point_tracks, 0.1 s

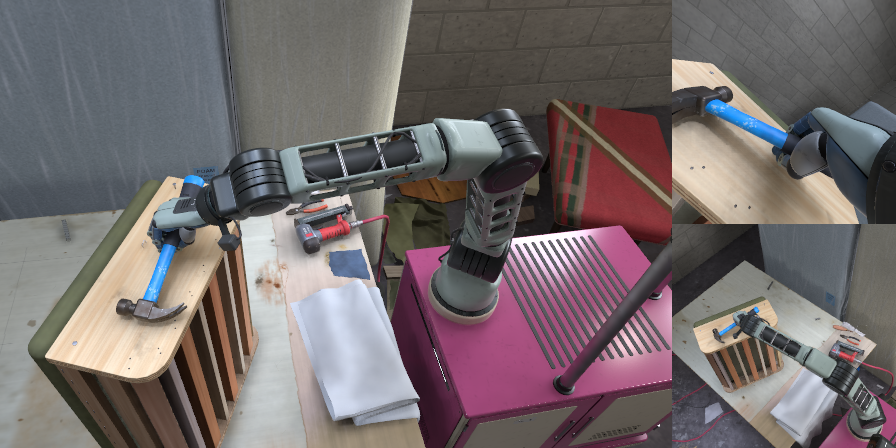R -273 42 837, -34 66 67, -94 -29 -18, 0, tips 10 38 100, 18 41 103, 5 47 104, -9 41 99, -24 45 91. Camera 1167, 5 -68 -73
0: (177.9, 198.0, 0.757)
1: (174.4, 250.6, 0.839)
2: (162.3, 247.2, 0.836)
3: (0.010, 0.038, 0.100)
4: (0.018, 0.041, 0.103)
5: (0.005, 0.047, 0.104)
6: (-0.009, 0.041, 0.099)
7: (-0.024, 0.045, 0.091)

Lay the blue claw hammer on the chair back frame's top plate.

0: (175.8, 198.9, 0.756)
1: (181.6, 253.3, 0.841)
2: (157.9, 247.0, 0.835)
3: (0.012, 0.020, 0.104)
4: (0.019, 0.053, 0.106)
5: (0.004, 0.054, 0.105)
6: (-0.010, 0.051, 0.101)
7: (-0.023, 0.055, 0.091)
